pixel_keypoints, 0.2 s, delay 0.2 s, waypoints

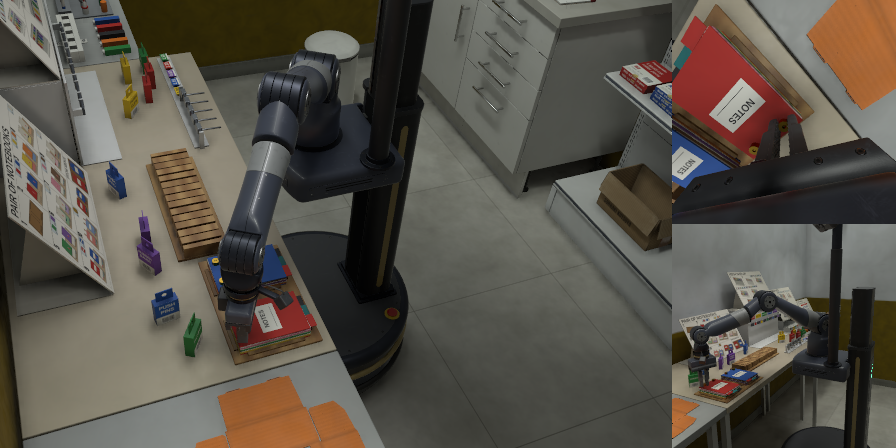R -181 213 1424, -7 73 68, -8 68 -73, 14. Base. Camera 1182, 7 -73 -68

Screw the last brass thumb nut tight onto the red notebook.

R406600500412657495403663507 B500500500
